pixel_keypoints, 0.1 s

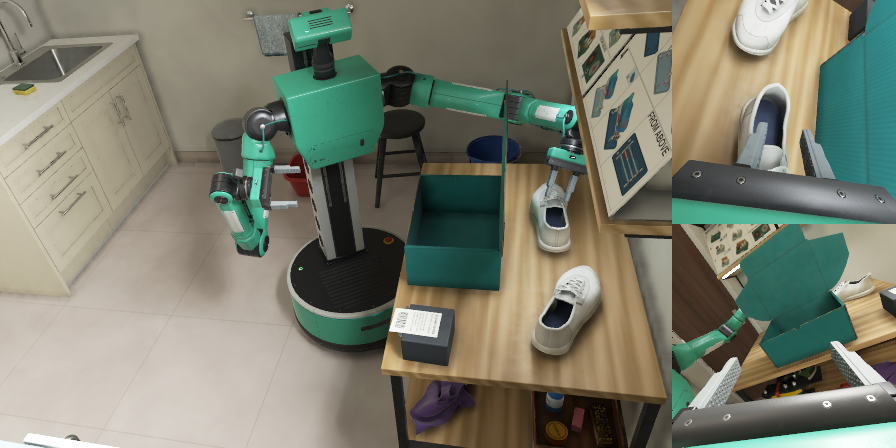R -117 -106 1607, 100 -2 -8, -3 85 -53, 110. L 611 -80 1559, -27 96 10, -96 -28 8, 41. Base. Camera 1116, -13 -78 -61

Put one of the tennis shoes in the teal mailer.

R417444500459416500456471500 L731401484705459496727468496 B500500500
